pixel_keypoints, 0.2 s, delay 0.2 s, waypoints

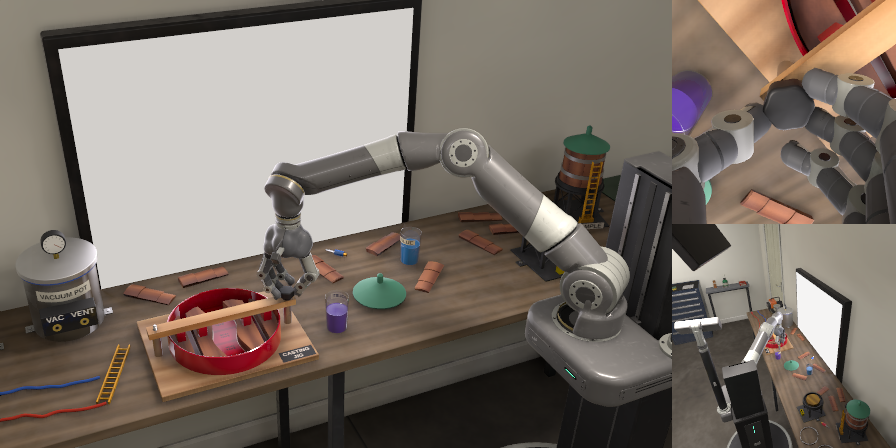R -112 150 1910, -1 86 51, -95 -17 26, 24, tips 0 -22 175, 30 21 177, 0 25 178, -30 9 174. Base. Camera 1226, 1 -86 -51

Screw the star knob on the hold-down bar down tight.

R452530499458596499449590500t500521491i500486495m500482494r500501500 B500500500
